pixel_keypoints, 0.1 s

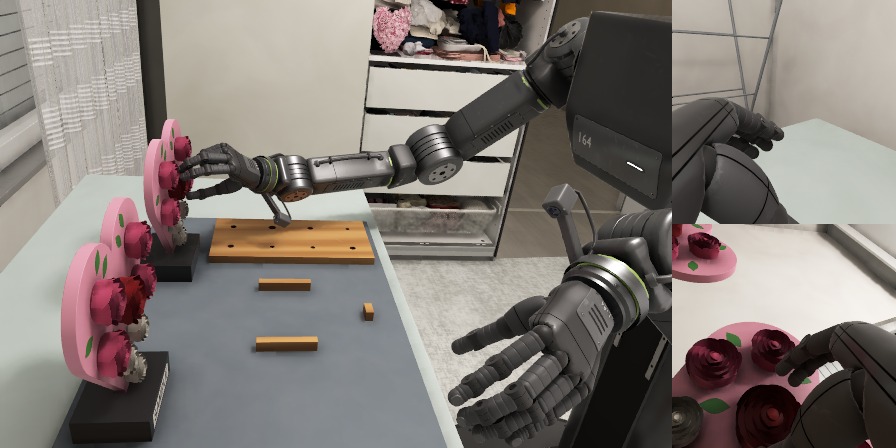R -227 -62 815, -92 30 -26, 11 -45 -89, 57, tips 12 4 104, 20 74 105, 6 74 105, -8 34 55, -18 33 50. L 98 112 401, -83 49 26, 21 -16 96, 81, tips 13 10 103, 18 -89 104, 3 -90 105, -11 -90 102, -24 -88 86. Base. Camera 480, 8 -89 -44

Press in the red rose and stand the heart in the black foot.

R445407508375454506370419511t500499500m500500500r500500500l500500500 L778611500 B500500500
